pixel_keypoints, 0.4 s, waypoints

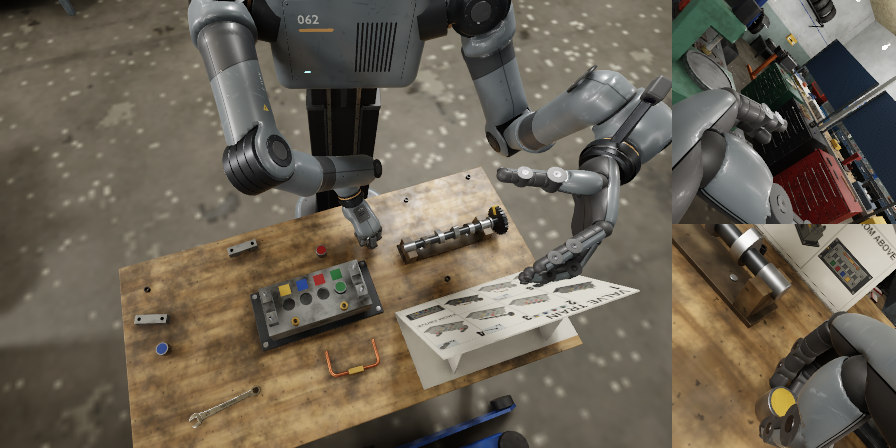R 85 29 1086, 0 43 90, 54 76 -36, 24, tips 16 24 124, 25 64 125, 6 64 125, -13 40 67. L 217 -4 454, -99 16 -2, -15 -92 35, 96, tips 17 13 122, 29 -106 123, 6 -107 125, -18 -107 121. Base. Camera 1819, 0 -43 -90

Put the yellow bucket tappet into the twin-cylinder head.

R533484495527507493532519498t501512497i499493498m500496498r500500495 L785469500 B500500500
